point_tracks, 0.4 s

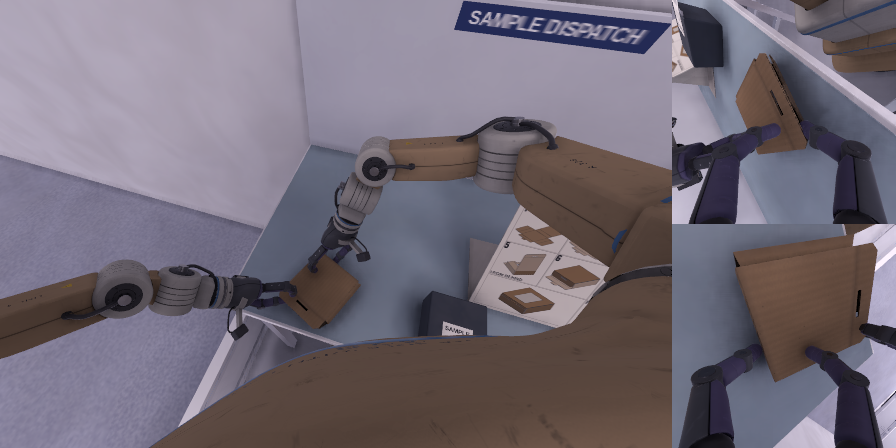R -25 101 654, -31 68 67, -77 24 -59, 50, tips 0 -34 146, 0 33 147. L -108 167 601, 70 23 68, -67 54 51, 20, tips 0 25 144, 0 -11 141. Base. Head -18 57. Camera 643, 0 -54 -84
0: (340.5, 231.8, 0.573)
1: (335.8, 258.5, 0.674)
2: (313.8, 267.6, 0.633)
3: (0.000, -0.034, 0.146)
4: (0.000, 0.033, 0.147)
10: (239.2, 292.3, 0.520)
11: (283.5, 298.1, 0.611)
12: (293.4, 291.3, 0.591)
13: (0.000, 0.025, 0.144)
14: (0.000, -0.011, 0.141)
base: (0.000, 0.000, 0.000)
head: (-0.313, 0.996)

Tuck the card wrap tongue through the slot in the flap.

0: (340.1, 233.1, 0.576)
1: (336.0, 259.3, 0.677)
2: (313.9, 268.6, 0.636)
4: (0.000, 0.034, 0.147)
10: (240.9, 291.9, 0.521)
11: (281.9, 299.7, 0.618)
12: (296.9, 289.6, 0.588)
13: (0.000, 0.029, 0.147)
14: (0.000, -0.027, 0.146)
head: (-0.310, 0.995)
